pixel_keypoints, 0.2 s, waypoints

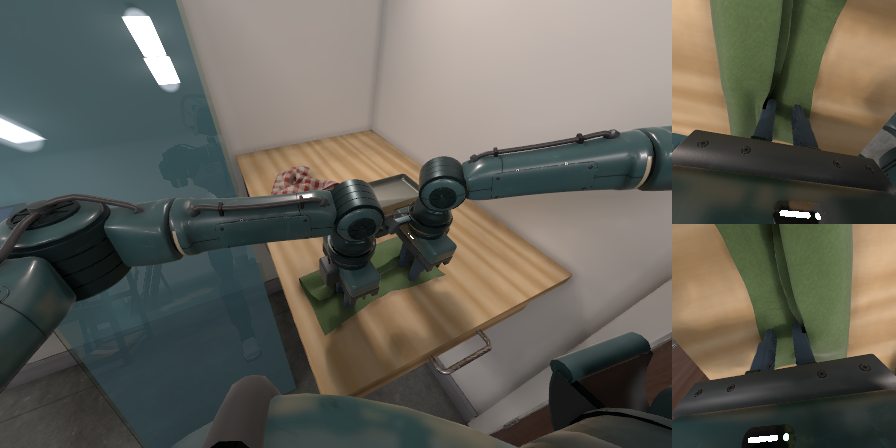R 146 88 525, -3 70 72, -41 -66 63, 23. L 18 128 480, -3 70 72, 41 66 -63, 23. Base. Head -16 42. Camera 1251, 0 -74 -67

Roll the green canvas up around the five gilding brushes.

R587503500579580496565552504 L513543500515620496503588503 B500500500
